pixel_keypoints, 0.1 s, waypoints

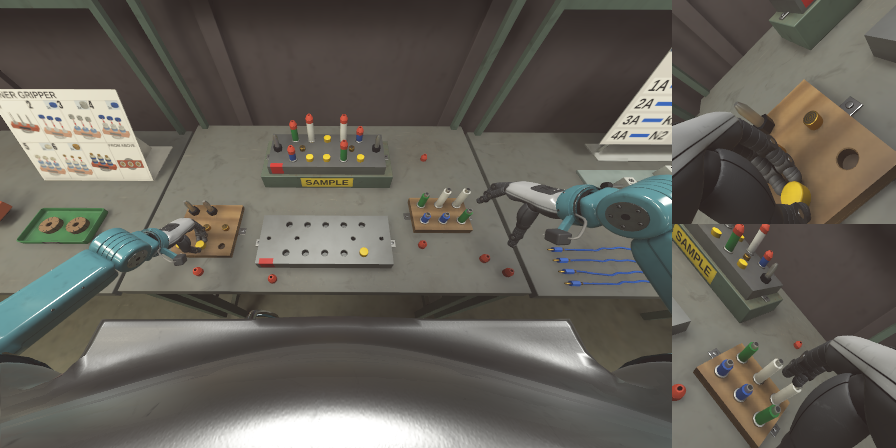R 367 -11 508, 0 50 87, -20 -85 49, 96, tips 15 -12 123, 23 106 124, 6 106 125. L -402 58 659, 0 50 87, 0 87 -50, 17, tips 15 -30 124, 24 -62 125, 6 -62 125. Base. Head 0 60. Camera 636, 0 -50 -87

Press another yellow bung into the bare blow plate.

R701440501675525501646461500t500500500i499500500m500500500 L335492476361529485362519475t501487496i499505499m499507498 B500500500 E502500
